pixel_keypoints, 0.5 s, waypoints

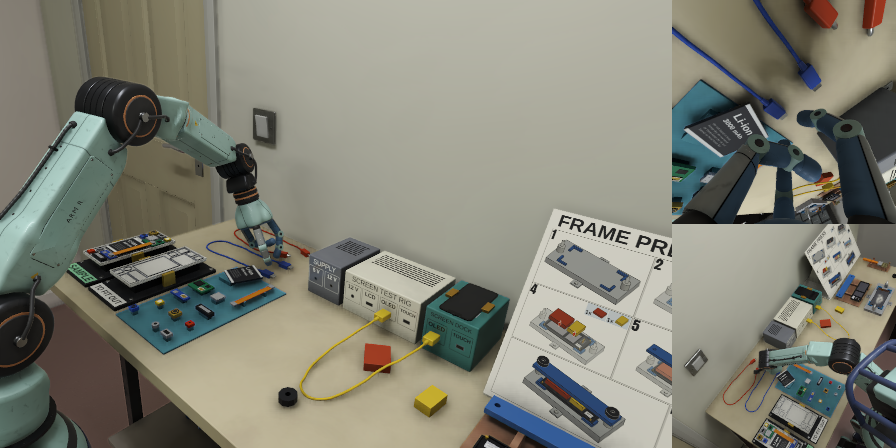R -173 83 1150, 27 93 25, 91 -17 -38, 38, tips 0 29 102, 22 13 147, -23 13 146. Base. Camera 565, 6 -93 -37

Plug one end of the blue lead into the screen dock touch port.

R416505507419572509442566512t500500500i500500500m500500500 B500500500
